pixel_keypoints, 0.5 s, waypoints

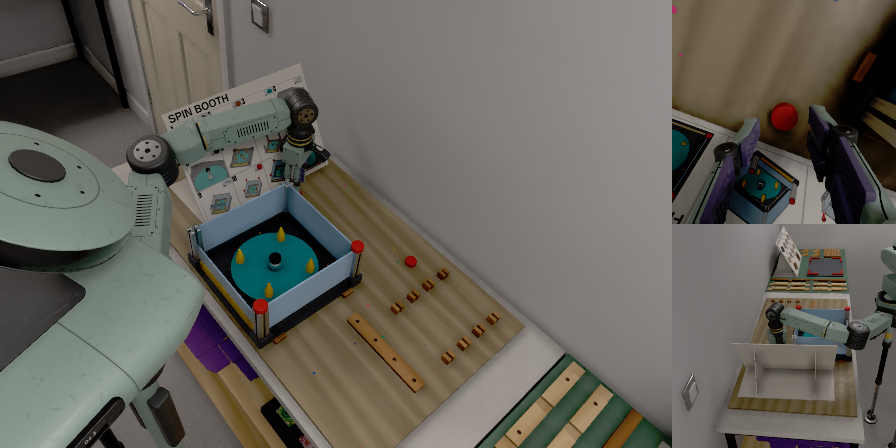R -107 -114 1391, -10 67 74, -41 65 -64, 46. Base. Camera 1023, 9 -67 -74

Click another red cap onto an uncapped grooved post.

R462399516466438515455459515 B500500500
